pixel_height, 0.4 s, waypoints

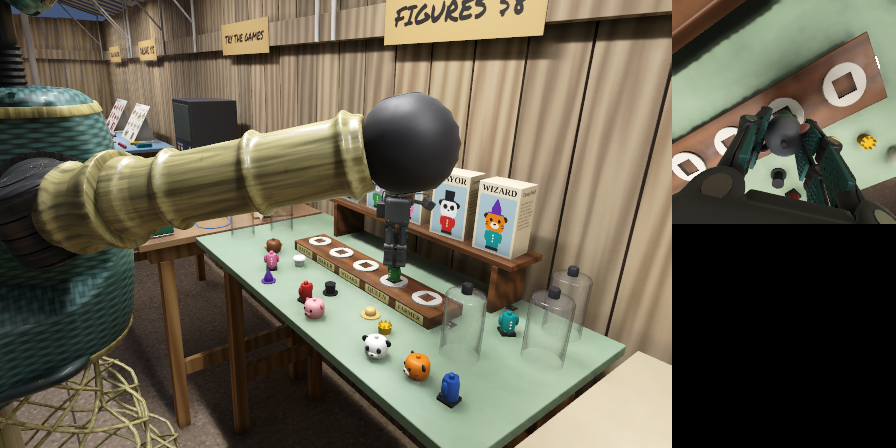R 149 402 977, 0 100 1, -17 1 -98, 42. Base. Camera 505, 1 32 95, 100 -2 0

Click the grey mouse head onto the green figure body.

R394255099500500501490
